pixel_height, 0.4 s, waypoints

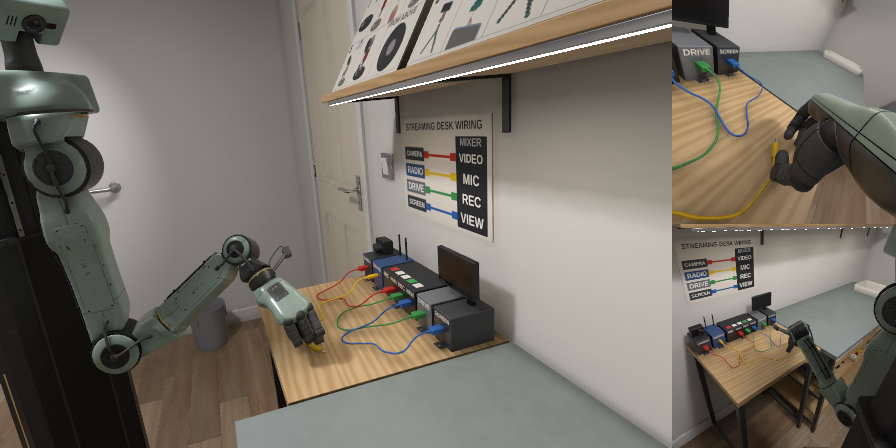R -103 474 834, 26 96 9, 57 -8 -82, 11, tips 23 35 128, 23 78 130, 8 52 89, -13 49 80. Base. Camera 504, -2 24 97, 100 10 0

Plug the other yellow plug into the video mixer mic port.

R308341027510549489501t500500500i500500500m500500499r500500500 B500500500
